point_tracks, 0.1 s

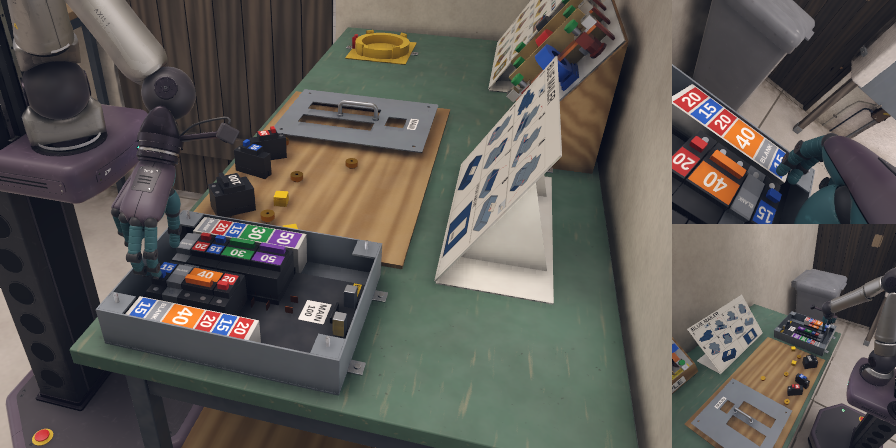R -258 45 931, 0 83 56, -26 54 -80, 59, tips 15 10 124, 24 84 126, 7 84 125, -10 40 66, -22 39 59. Base. Camera 672, 1 -83 -56
0: (148.2, 183.5, 0.864)
1: (174.0, 238.5, 0.962)
2: (148.4, 269.1, 0.899)
3: (0.015, 0.010, 0.124)
4: (0.024, 0.084, 0.126)
5: (0.007, 0.084, 0.125)
6: (-0.010, 0.040, 0.066)
7: (-0.022, 0.039, 0.059)
base: (0.000, 0.000, 0.000)

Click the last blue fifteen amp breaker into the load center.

0: (155.9, 160.2, 0.879)
1: (177.6, 216.2, 0.978)
2: (159.2, 245.7, 0.913)
6: (-0.010, 0.041, 0.066)
7: (-0.021, 0.039, 0.060)
